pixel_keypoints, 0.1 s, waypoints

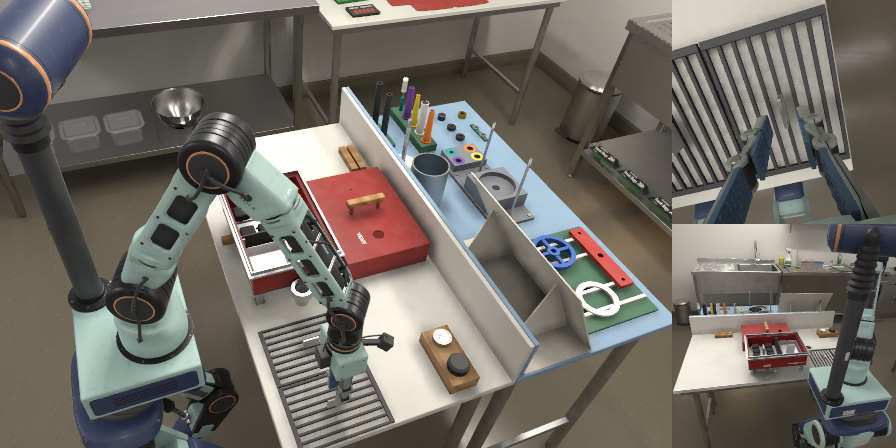R 4 342 1174, -6 71 70, 37 67 -65, 30. Base. Camera 1940, 6 -71 -70

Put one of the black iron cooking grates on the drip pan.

R503712525496743523504773523 B500500500
